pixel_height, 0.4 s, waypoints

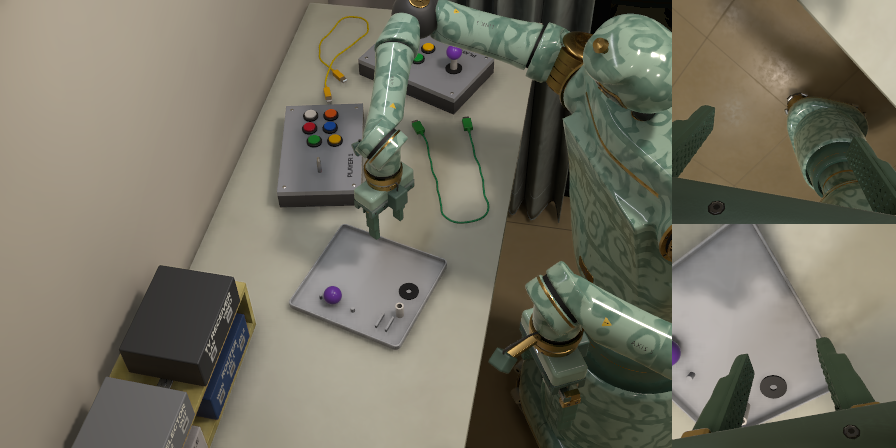R -10 1323 1157, 0 100 0, 73 0 69, 53. L 206 1157 690, 0 100 0, -26 0 97, 110. Base. Camera 1426, -6 75 66, 100 8 0

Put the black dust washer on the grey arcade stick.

R406263079499499501500 L545385269500500500500 B500500500
